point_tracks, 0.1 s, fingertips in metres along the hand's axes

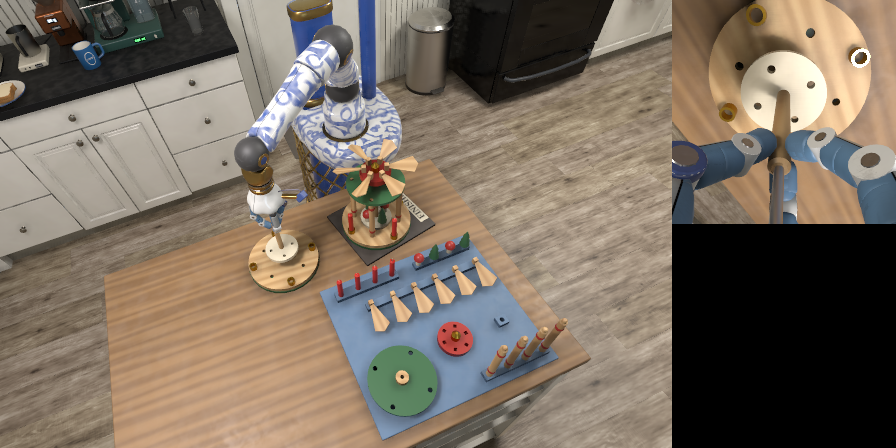R -162 1 1107, 7 60 80, -56 68 -46, 9, tips 0 -14 146, 9 5 146, -12 6 146. Base. Camera 1033, -8 -61 -79
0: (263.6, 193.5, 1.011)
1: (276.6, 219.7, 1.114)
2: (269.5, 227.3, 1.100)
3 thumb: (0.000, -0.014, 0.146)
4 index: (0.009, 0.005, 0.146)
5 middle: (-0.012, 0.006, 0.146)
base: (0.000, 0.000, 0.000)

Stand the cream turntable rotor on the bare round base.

0: (263.7, 193.2, 1.010)
1: (275.6, 220.7, 1.111)
2: (270.8, 226.0, 1.101)
3 thumb: (0.000, -0.009, 0.144)
4 index: (0.004, 0.002, 0.144)
5 middle: (-0.006, 0.002, 0.143)
